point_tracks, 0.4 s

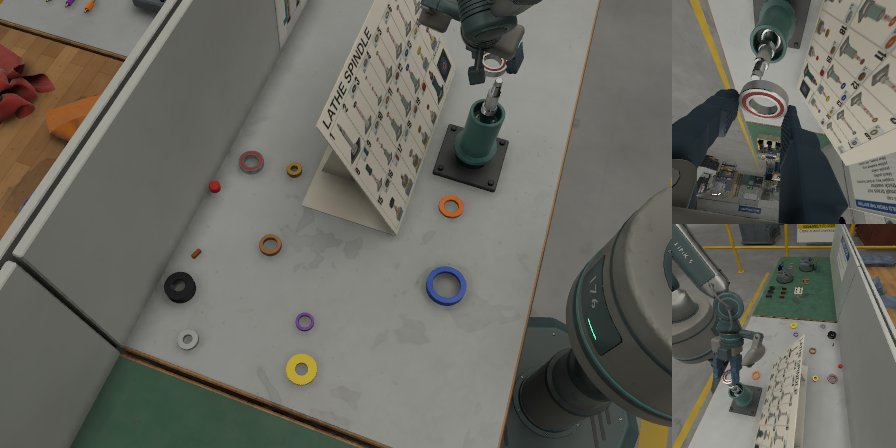R 257 -308 1063, 21 -4 98, -89 -42 17, 54. Base. Camera 1116, 1 -46 -89
0: (482.0, 30.8, 0.946)
1: (499.4, 57.1, 1.057)
2: (460.7, 41.7, 1.070)
base: (0.000, 0.000, 0.000)

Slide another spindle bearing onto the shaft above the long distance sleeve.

0: (491.3, 40.9, 0.969)
1: (507.0, 66.0, 1.079)
2: (473.7, 50.9, 1.092)
